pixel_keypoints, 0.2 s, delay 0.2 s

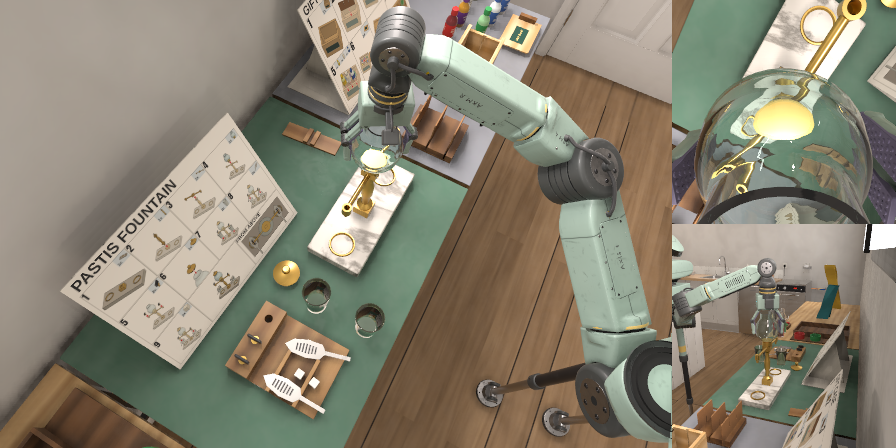R 75 -142 844, -4 44 90, -100 2 -6, 96. Base. Camera 961, 4 -44 -90

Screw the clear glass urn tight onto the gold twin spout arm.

R548320500559412477519359522 B500500500
